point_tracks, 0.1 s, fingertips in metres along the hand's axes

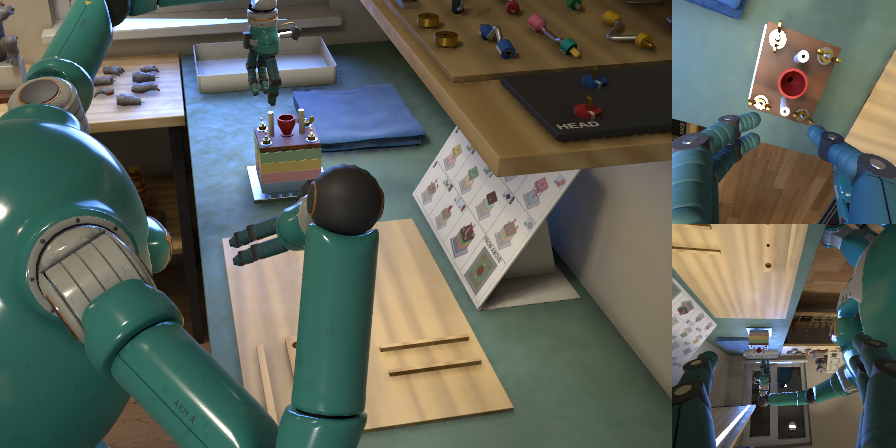R -48 19 1021, -24 17 95, -95 18 -27, 126, tips 0 -75 146, 12 74 147, -12 74 147. L -146 -274 1719, 0 86 51, 43 46 -77, 46, tips 0 32 146, 12 -31 146, -12 -31 147. Base. Camera 877, 0 -86 -52
0: (318.0, 221.0, 0.906)
1: (351.9, 227.5, 1.041)
2: (238.6, 249.0, 1.001)
3 thumb: (0.000, -0.075, 0.146)
4 index: (0.012, 0.074, 0.147)
5 middle: (-0.012, 0.074, 0.147)
10: (262.5, 35.2, 1.658)
11: (271.0, 96.8, 1.694)
12: (259.4, 86.1, 1.745)
13 thumb: (0.000, 0.032, 0.146)
14 index: (0.012, -0.031, 0.146)
15 middle: (-0.012, -0.031, 0.147)
base: (0.000, 0.000, 0.000)

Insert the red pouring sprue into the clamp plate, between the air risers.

10: (251.1, 31.9, 1.650)
11: (259.8, 94.0, 1.686)
12: (248.4, 83.3, 1.737)
14 index: (0.012, -0.030, 0.146)
15 middle: (-0.012, -0.032, 0.147)
